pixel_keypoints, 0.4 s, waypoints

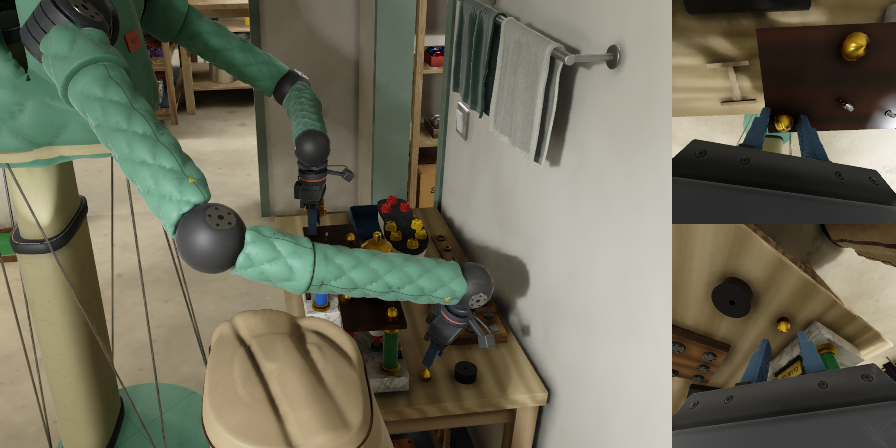R 205 275 1434, -24 76 60, -59 38 -71, 38. L -54 4 1705, 1 89 46, -13 46 -88, 38. Base. Camera 980, 0 -89 -46

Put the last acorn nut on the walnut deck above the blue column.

R616636500 L476435500477504510478498490
